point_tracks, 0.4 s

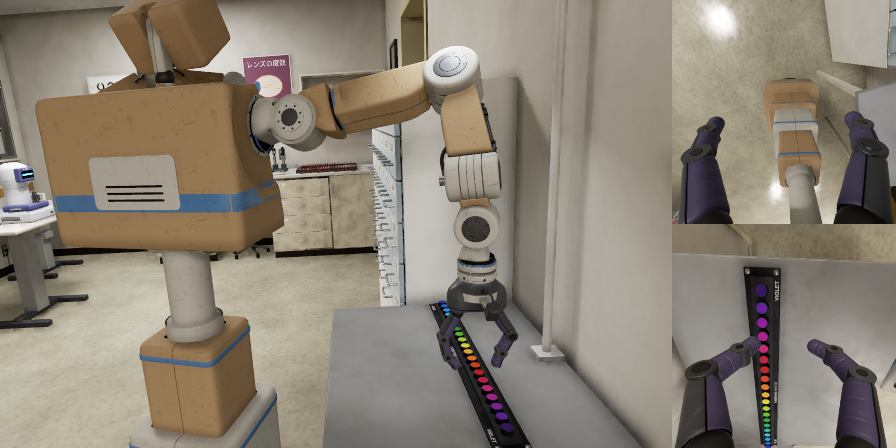R 232 226 756, 7 96 25, -100 6 4, 50, tips 0 -34 146, 0 33 146. L -267 -100 1372, 6 97 22, 96 1 -29, 126, tips 0 75 146, 0 -74 147. Base. Camera 523, -6 -97 -22
0: (475.5, 292.1, 0.725)
1: (496.2, 358.1, 0.754)
2: (453.4, 360.1, 0.757)
3: (0.000, -0.034, 0.146)
4: (0.000, 0.033, 0.146)
10: (242.3, 149.5, 1.345)
11: (268.6, 189.5, 1.350)
12: (224.9, 190.0, 1.393)
13: (0.000, 0.075, 0.146)
14: (0.000, -0.074, 0.147)
base: (0.000, 0.000, 0.000)

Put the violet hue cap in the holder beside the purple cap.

0: (429.5, 284.1, 0.764)
1: (450.7, 348.4, 0.790)
2: (410.0, 350.0, 0.793)
4: (0.000, 0.034, 0.146)
10: (242.4, 149.5, 1.345)
11: (268.7, 189.4, 1.350)
12: (225.0, 190.0, 1.393)
